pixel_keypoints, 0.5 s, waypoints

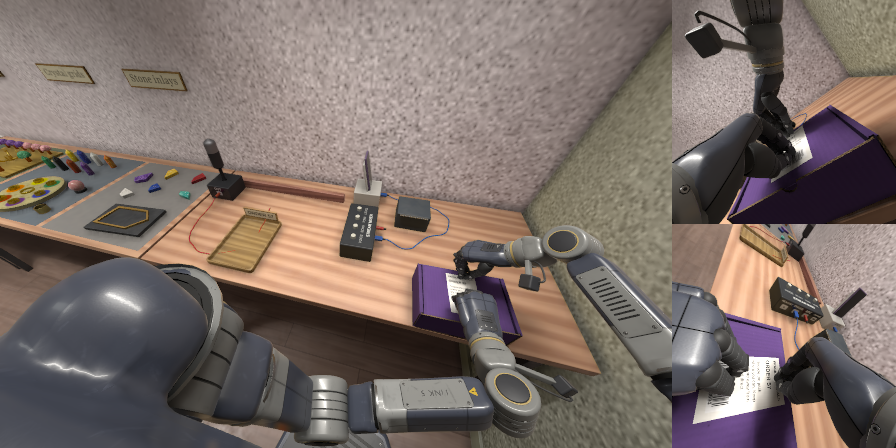R 351 141 616, 0 70 71, -73 -48 48, 0, tips 13 44 123, 21 50 126, 4 50 125, -12 47 122, -28 90 109. L 329 203 560, 14 19 97, -18 97 -16, 0, tips 16 -47 122, 25 -52 126, 5 -50 126, -10 -42 60, -21 -40 55. Base. Head 30 44. Camera 627, 0 -72 -70

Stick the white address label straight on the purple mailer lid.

R647546478632592475621582482t502500500i500497499m501497499r500500500l500500500 L654634511628629507629611510t500500500i498505499m500504498r500500500l500500500 B500500500
